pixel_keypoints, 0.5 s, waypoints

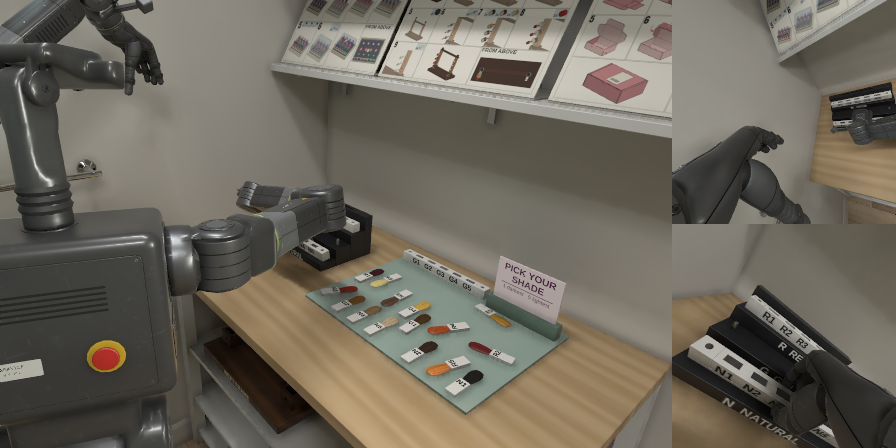R -118 37 1430, 18 82 54, 76 -46 46, 11, tips 14 28 124, 15 64 125, 7 45 62, -10 43 56, -22 42 51. L -426 -310 1058, -2 89 46, -20 45 -87, 96, tips 15 12 123, 21 -106 124, 4 -106 125, -13 -107 122, -28 -104 102. Base. Camera 650, 3 -92 -39

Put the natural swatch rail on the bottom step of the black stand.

R451466500454521498465512501t500499500i500501500m500500501r500500500l501499501 L299204499293298500322283499 B500500500
